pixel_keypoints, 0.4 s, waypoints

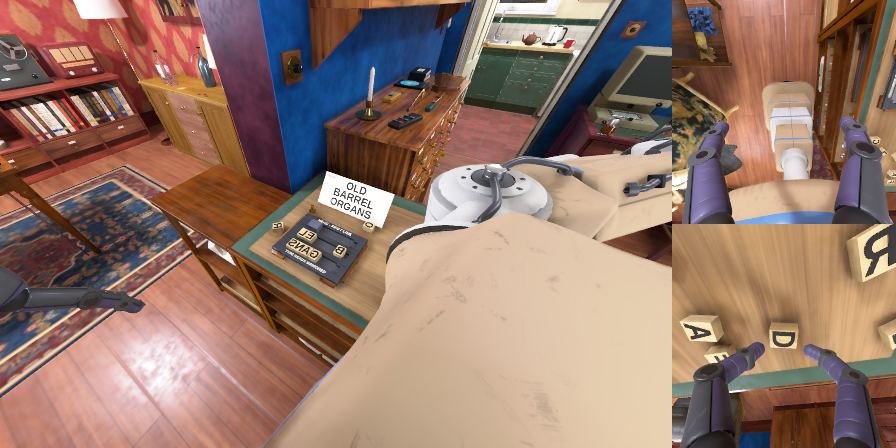R 488 141 640, 14 80 58, 72 -49 49, 45, tips 0 -31 146, 0 31 146. L -298 146 239, 0 71 71, 53 -60 60, 126, tips 0 75 146, 0 -74 147. Base. Head -58 45. Camera 611, 0 -70 -71

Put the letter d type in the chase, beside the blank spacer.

R681525502663583498672561505t500500500i500501500 L105632499 B500500500
